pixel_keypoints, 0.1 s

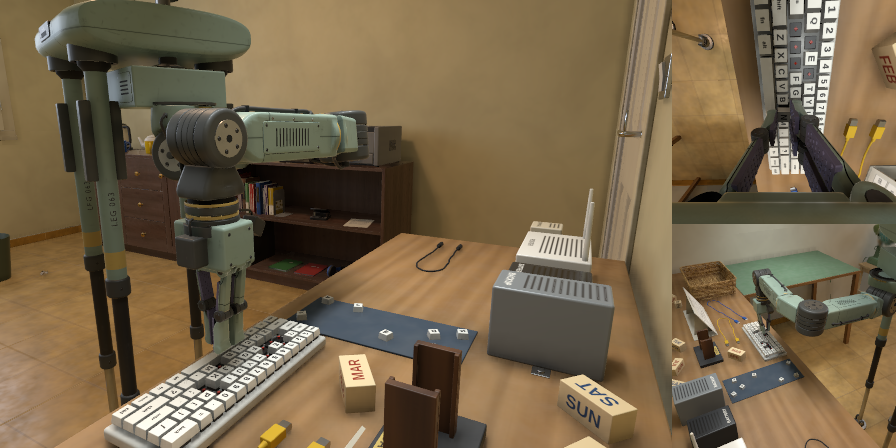R -149 139 577, 0 97 23, 86 12 -50, 15. Base. Camera 1061, 0 -97 -23

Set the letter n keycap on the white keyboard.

R377534500374664495391671501
